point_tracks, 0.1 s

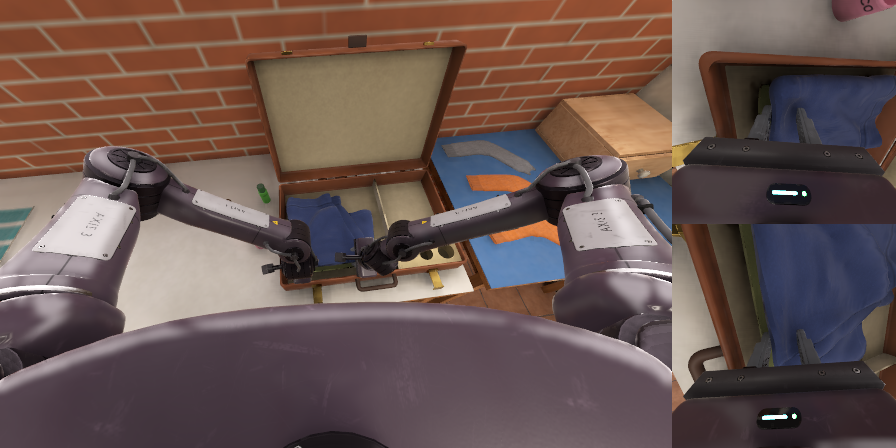R 63 108 743, -22 13 97, -8 -99 11, 36. L -106 123 737, -9 13 99, -8 -99 12, 36. Base. Camera 752, 0 -48 -88
0: (366.9, 256.3, 0.627)
1: (354.6, 264.1, 0.740)
2: (353.2, 247.2, 0.746)
10: (300.1, 262.0, 0.618)
11: (302.1, 251.9, 0.740)
12: (303.2, 269.0, 0.734)
base: (0.000, 0.000, 0.000)

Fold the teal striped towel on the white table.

0: (366.9, 255.6, 0.623)
1: (354.9, 264.4, 0.735)
2: (353.2, 246.5, 0.743)
10: (299.9, 262.1, 0.613)
11: (301.9, 251.4, 0.735)
12: (303.0, 269.5, 0.728)
